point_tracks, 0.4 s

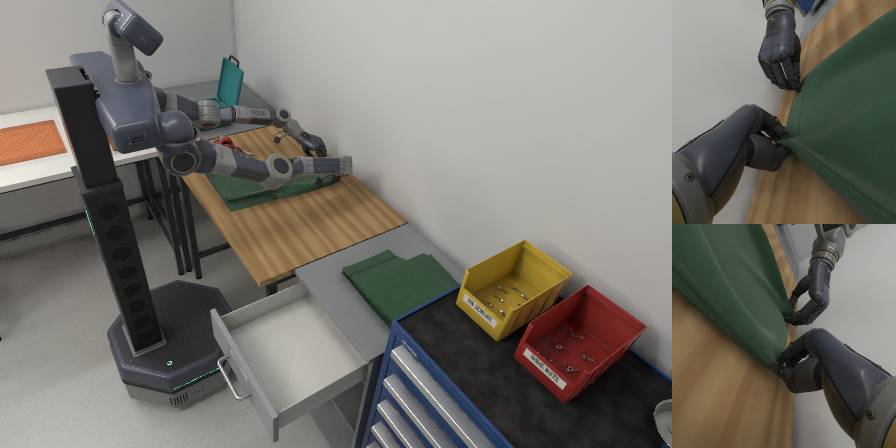R 7 -186 1872, 23 46 86, -48 -71 51, 0, tips 15 49 120, 22 59 126, 5 49 122, -13 50 122, -28 52 109. L -82 -269 1964, 28 71 64, -85 -13 51, 0, tips 17 -45 121, 21 -60 124, 4 -59 124, -12 -57 122, -28 -59 110. Base. Camera 1857, 8 -77 -63
0: (329.8, 160.9, 1.769)
1: (337.9, 179.4, 1.867)
2: (335.6, 176.2, 1.877)
3: (0.015, 0.049, 0.120)
4: (0.022, 0.059, 0.126)
5: (0.005, 0.049, 0.122)
6: (-0.013, 0.050, 0.122)
7: (-0.028, 0.052, 0.109)
10: (307.2, 137.5, 1.887)
11: (314.2, 160.6, 1.969)
12: (318.0, 160.9, 1.959)
13: (0.017, -0.045, 0.121)
14: (0.021, -0.060, 0.124)
15: (0.004, -0.059, 0.124)
16: (-0.012, -0.057, 0.122)
17: (-0.028, -0.059, 0.110)
base: (0.000, 0.000, 0.000)

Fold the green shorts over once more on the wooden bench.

0: (329.9, 161.2, 1.770)
1: (338.0, 179.7, 1.868)
2: (335.6, 176.5, 1.878)
3: (0.021, 0.076, 0.103)
4: (0.019, 0.032, 0.114)
5: (0.005, 0.046, 0.120)
10: (307.8, 138.4, 1.888)
11: (314.7, 161.5, 1.970)
12: (318.5, 161.7, 1.960)
13: (0.021, -0.073, 0.105)
14: (0.020, -0.039, 0.116)
15: (0.004, -0.049, 0.120)
16: (-0.012, -0.056, 0.122)
17: (-0.027, -0.058, 0.110)
